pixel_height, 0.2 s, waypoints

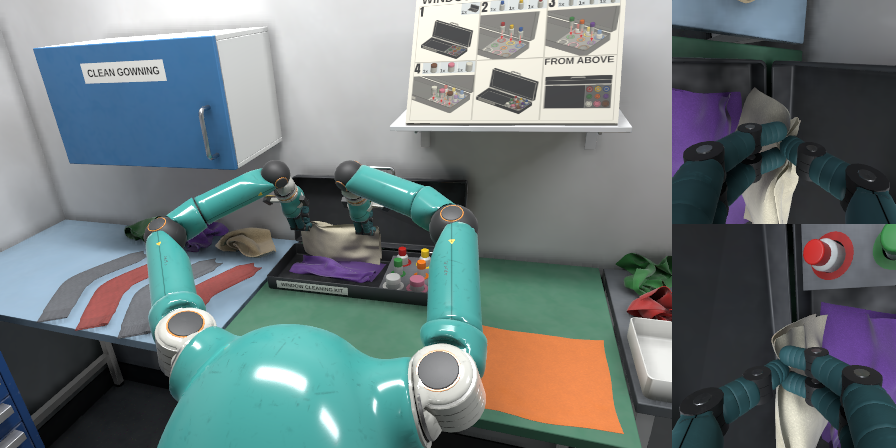R 45 566 1204, 18 82 54, -28 57 -78, 0, tips 0 -5 143, 12 5 145, -12 5 145. L -133 568 1269, 20 82 54, 27 -58 77, 0, tips 0 5 143, 12 -6 145, -12 -6 145. Base. Camera 698, -3 42 91, 100 8 0

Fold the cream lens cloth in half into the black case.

R368230121500500500500t500514492i500488494m500488494 L305225119500500500501t500486492i500511495m500512494 B500500500
